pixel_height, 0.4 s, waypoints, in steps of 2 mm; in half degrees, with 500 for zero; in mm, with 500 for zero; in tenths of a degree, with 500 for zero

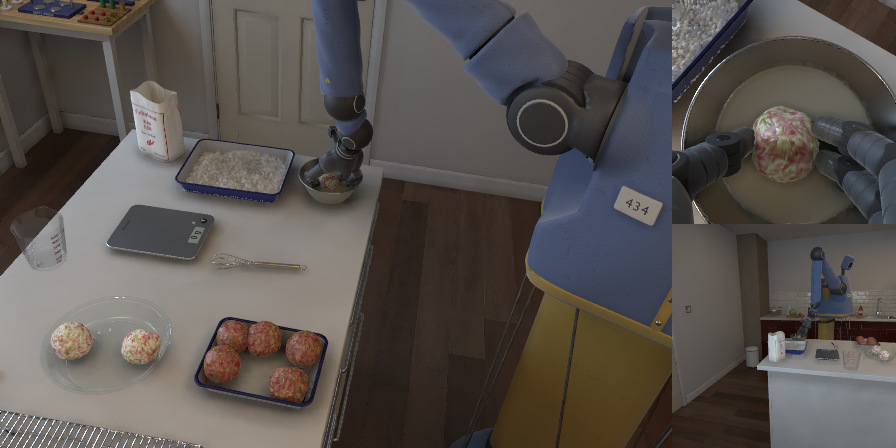R 39 940 1354, -20 86 48, 93 1 37, 47, tips 0 -35 177, 15 34 178, -15 35 178. Base. Camera 1890, 4 62 78, 100 -6 0

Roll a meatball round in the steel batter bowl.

R328180475500500500497t500500499i500501500m500500499 B500500500
